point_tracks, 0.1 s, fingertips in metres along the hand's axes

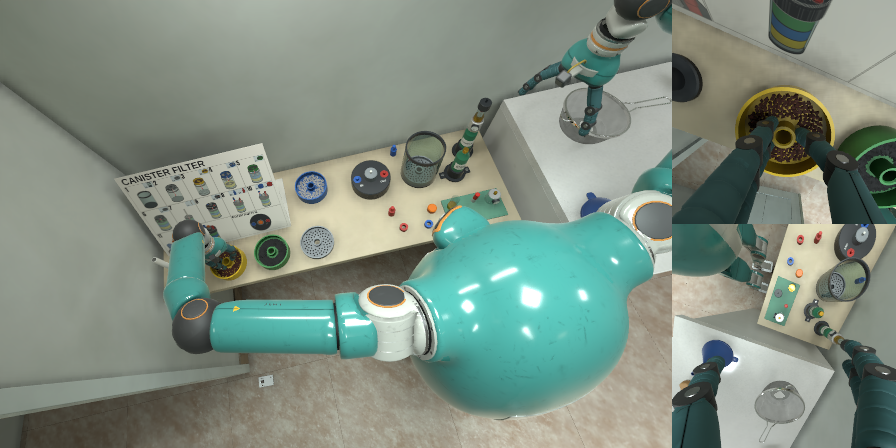R 463 -247 676, 7 37 93, -59 -73 34, 126, tips 0 -75 146, 12 74 147, -12 74 147. L -347 114 1003, 6 38 92, 84 -51 16, 18, tips 0 20 152, 12 -15 157, -12 -16 157. Base. Camera 988, -8 -37 -93
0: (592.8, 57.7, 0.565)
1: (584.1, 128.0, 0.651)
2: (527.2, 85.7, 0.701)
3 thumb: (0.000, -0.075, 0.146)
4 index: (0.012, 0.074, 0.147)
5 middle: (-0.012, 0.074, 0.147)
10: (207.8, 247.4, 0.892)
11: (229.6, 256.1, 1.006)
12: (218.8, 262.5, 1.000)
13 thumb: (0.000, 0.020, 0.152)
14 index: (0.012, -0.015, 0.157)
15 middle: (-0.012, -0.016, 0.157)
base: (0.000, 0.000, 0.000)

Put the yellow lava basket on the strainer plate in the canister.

0: (592.9, 57.7, 0.565)
1: (584.2, 128.0, 0.651)
2: (527.3, 85.7, 0.701)
10: (206.5, 245.0, 0.879)
11: (226.6, 255.4, 0.991)
12: (220.0, 259.3, 0.988)
13 thumb: (0.000, 0.011, 0.149)
14 index: (0.016, -0.008, 0.155)
15 middle: (-0.016, -0.007, 0.155)
